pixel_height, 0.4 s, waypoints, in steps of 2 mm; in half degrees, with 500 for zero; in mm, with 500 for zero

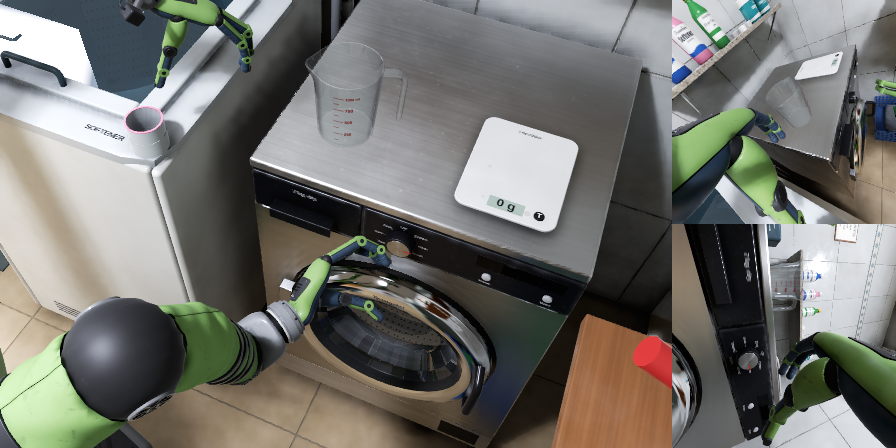R 87 897 550, 92 35 17, 7 -59 81, 72, tips 15 -5 144, 23 82 144, 6 82 144. L -196 703 826, 0 100 0, -93 0 -37, 118, tips 15 27 141, 23 -110 144, 6 -110 144. Camera 1712, 2 80 60, 100 -2 0

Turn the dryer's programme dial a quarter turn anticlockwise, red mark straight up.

R385277390518428473493t500502500i500502500m500501501 L201071504
